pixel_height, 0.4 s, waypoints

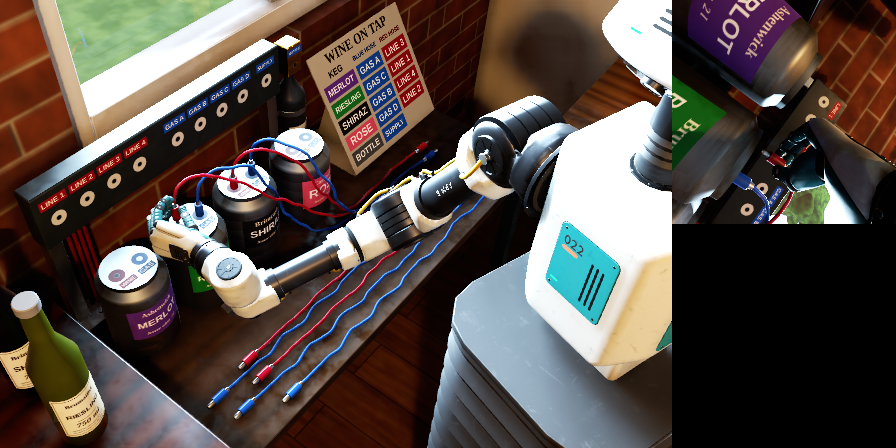R -287 945 939, -14 4 99, -99 3 -14, 9, tips 16 35 125, 21 60 127, 4 58 126, -13 50 122, -27 53 109. Base. Camera 1187, 1 72 69, 100 -1 0

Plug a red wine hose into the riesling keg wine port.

R177213238503454500491t500521493i498486495m500493497r500500500l500500500 B500500500
